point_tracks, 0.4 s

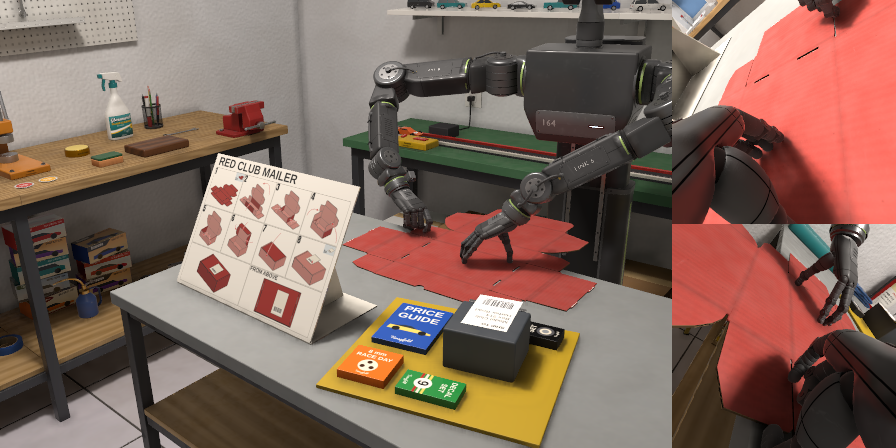R 210 23 1723, 12 97 22, 52 12 -84, 25, tips 13 13 90, 13 66 91, 5 36 62, -8 34 56, -18 32 50. L 344 77 1535, 2 93 36, 98 5 -17, 81, tips 12 10 102, 18 -89 104, 3 -91 105, -11 -90 102, -24 -88 86. Base. Camera 645, -4 -93 -36
0: (412.7, 186.1, 1.697)
1: (411.9, 230.9, 1.742)
2: (423.0, 233.3, 1.704)
3: (0.013, 0.013, 0.090)
4: (0.013, 0.066, 0.091)
5: (0.005, 0.036, 0.062)
6: (-0.008, 0.034, 0.056)
7: (-0.018, 0.032, 0.050)
10: (489.9, 207.4, 1.492)
11: (509.1, 258.4, 1.526)
12: (463.9, 255.8, 1.543)
13: (0.012, 0.010, 0.102)
14: (0.018, -0.089, 0.104)
15: (0.003, -0.091, 0.105)
16: (-0.011, -0.090, 0.102)
17: (-0.024, -0.088, 0.086)
base: (0.000, 0.000, 0.000)

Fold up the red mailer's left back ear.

0: (416.3, 188.6, 1.691)
1: (415.7, 233.6, 1.736)
2: (427.0, 236.0, 1.698)
3: (0.014, 0.013, 0.091)
5: (0.005, 0.036, 0.063)
10: (490.3, 212.6, 1.495)
11: (508.8, 262.7, 1.530)
12: (467.4, 261.3, 1.546)
13: (0.016, 0.007, 0.103)
14: (0.018, -0.089, 0.105)
15: (0.004, -0.065, 0.107)
